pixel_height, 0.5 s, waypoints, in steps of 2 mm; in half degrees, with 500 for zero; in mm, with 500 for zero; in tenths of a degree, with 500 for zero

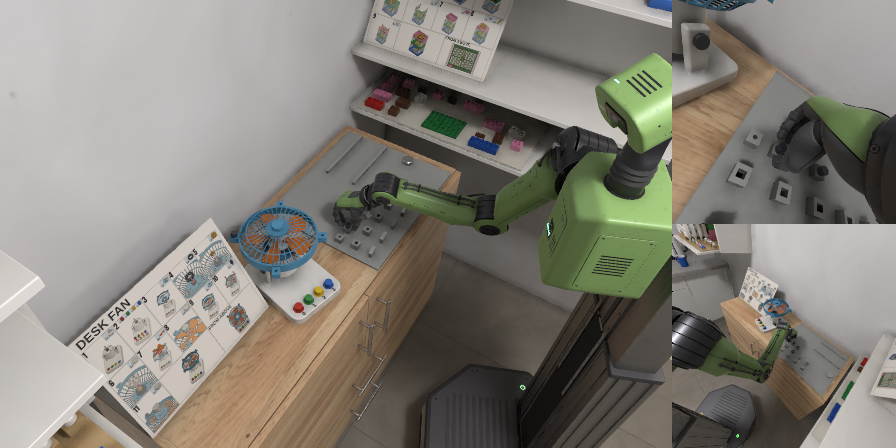R 44 1200 1080, 0 100 0, -81 0 59, 27, tips 15 25 125, 23 68 125, 6 67 126, -10 40 66. Base. Camera 2041, 1 74 67, 100 -1 0

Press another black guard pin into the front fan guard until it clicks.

R347223421500500500487t500507500i500495500m500493500r500500500 B500500500
